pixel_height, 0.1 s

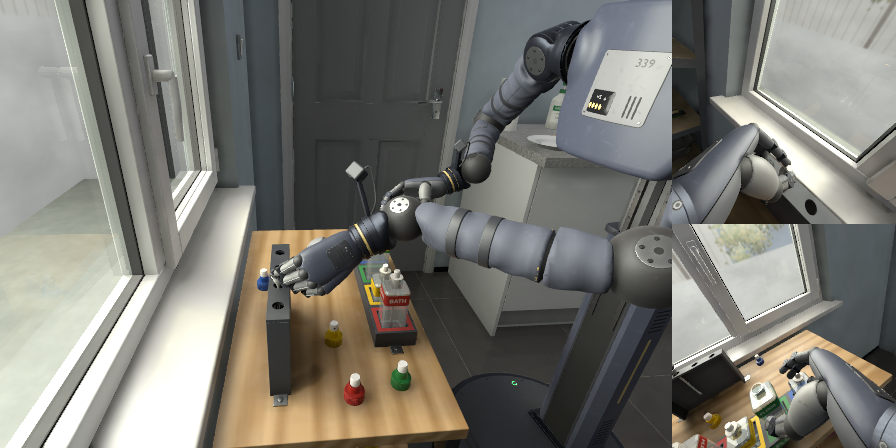R 164 379 841, -51 57 -64, -78 -1 62, 63, tips 14 7 124, 24 85 126, 6 86 125, -10 40 66, -21 39 60. L -80 358 549, -71 57 41, 49 -1 87, 1, tips 15 -34 124, 17 -56 125, 7 -44 69, -10 -40 61, -21 -40 56. Camera 556, 2 44 90, 100 -3 0

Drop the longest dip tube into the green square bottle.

R398213177500500500501t500500500i500500500m500500500r500500500l500500500 L279248241500500500499t501489496i501511496m500500498r500500498l500500499
